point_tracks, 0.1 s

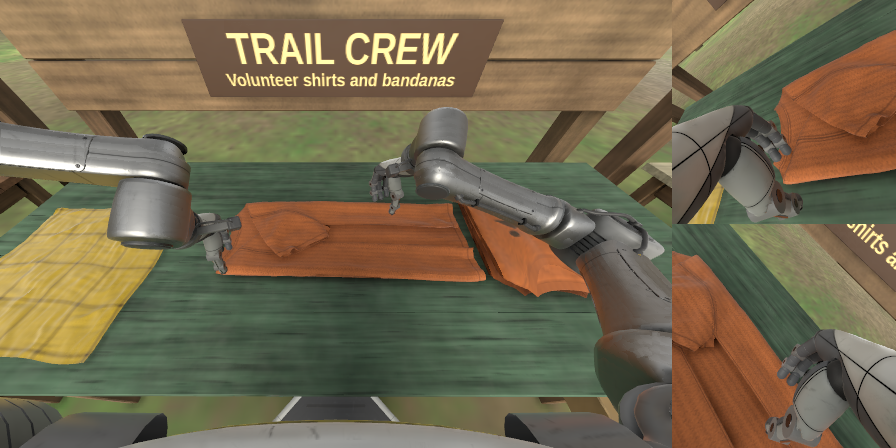R 126 -56 592, 2 74 67, -38 -61 69, 50, tips 13 18 134, 25 84 135, 6 83 135, -11 84 131. L -250 71 505, 2 74 67, 34 62 -70, 50, tips 13 -18 134, 25 -83 136, 7 -84 136, -11 -85 131. Base. Head 0 48. Camera 1320, 0 -67 -75
0: (389.6, 158.9, 0.511)
1: (390.6, 209.3, 0.568)
2: (376.5, 194.6, 0.616)
3: (0.013, 0.018, 0.134)
4: (0.025, 0.084, 0.135)
5: (0.006, 0.083, 0.135)
6: (-0.011, 0.084, 0.131)
10: (200.3, 213.6, 0.424)
11: (222.8, 267.0, 0.480)
12: (223.0, 244.3, 0.529)
13: (0.013, -0.018, 0.134)
14: (0.025, -0.083, 0.136)
15: (0.007, -0.084, 0.136)
16: (-0.011, -0.085, 0.131)
base: (0.000, 0.000, 0.000)
head: (0.000, 0.837)

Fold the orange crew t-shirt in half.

0: (374.0, 155.4, 0.514)
1: (377.4, 204.8, 0.575)
2: (361.9, 190.6, 0.620)
3: (0.014, 0.018, 0.134)
5: (0.006, 0.084, 0.135)
10: (198.3, 213.8, 0.423)
11: (223.5, 265.6, 0.483)
12: (219.9, 243.4, 0.529)
13: (0.013, -0.017, 0.134)
14: (0.025, -0.084, 0.136)
15: (0.007, -0.083, 0.135)
head: (-0.002, 0.837)
